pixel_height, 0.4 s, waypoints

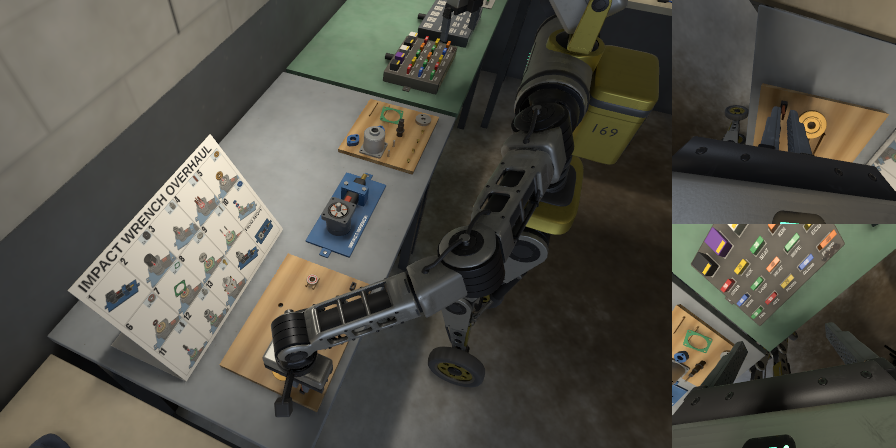R 375 722 1320, 0 100 0, 81 0 59, 110. L -65 851 287, 0 100 0, -91 0 41, 11. Base. Camera 911, 0 79 62, 100 0 0

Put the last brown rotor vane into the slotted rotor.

R457030189 L301383055500500500500 B500500500
